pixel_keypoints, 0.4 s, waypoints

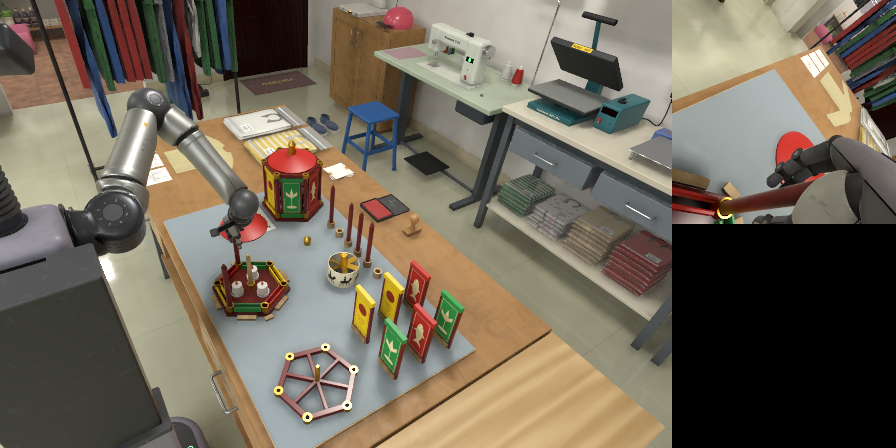R -278 47 1202, 2 79 61, -53 -51 68, 23, tips 10 17 105, 20 53 105, 5 52 105, -9 36 49. Base. Camera 931, 5 -77 -63

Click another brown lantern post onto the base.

R390430453401494453394480459t502501500i500505500m500507500r501498506 B500500500
